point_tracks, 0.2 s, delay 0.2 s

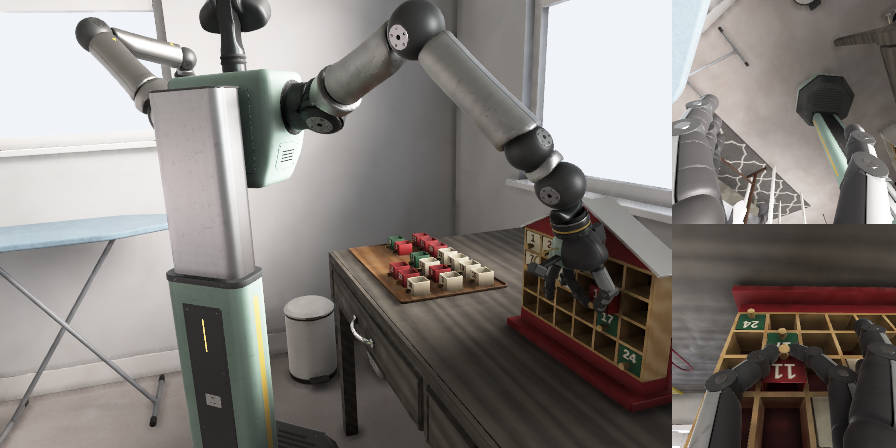R 456 138 823, 40 86 32, -33 -19 92, 9, tips 0 -14 145, 23 78 145, 0 13 147, -23 86 142. L -512 -277 1662, 5 97 24, 91 5 -41, 126, tips 0 76 145, 23 -74 147, 0 -74 147, -23 -74 147. Base. Camera 1303, -5 -97 -24
0: (575.3, 243.3, 0.785)
1: (598.1, 303.1, 0.810)
2: (584.3, 297.5, 0.837)
3: (0.000, -0.014, 0.145)
4: (0.023, 0.078, 0.145)
5: (0.000, 0.013, 0.147)
6: (-0.023, 0.086, 0.142)
10: (188.4, 111.8, 1.633)
11: (209.0, 145.7, 1.632)
12: (177.0, 146.4, 1.691)
13: (0.000, 0.076, 0.145)
14: (0.023, -0.074, 0.147)
15: (0.000, -0.074, 0.147)
16: (-0.023, -0.074, 0.147)
base: (0.000, 0.000, 0.000)

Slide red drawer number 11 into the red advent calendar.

0: (575.8, 253.3, 0.774)
1: (608.2, 302.5, 0.810)
2: (589.0, 295.6, 0.842)
3: (0.000, -0.020, 0.144)
4: (0.023, 0.080, 0.144)
5: (0.000, 0.018, 0.146)
6: (-0.023, 0.087, 0.141)
10: (188.3, 111.8, 1.633)
11: (208.9, 145.6, 1.632)
12: (176.9, 146.4, 1.691)
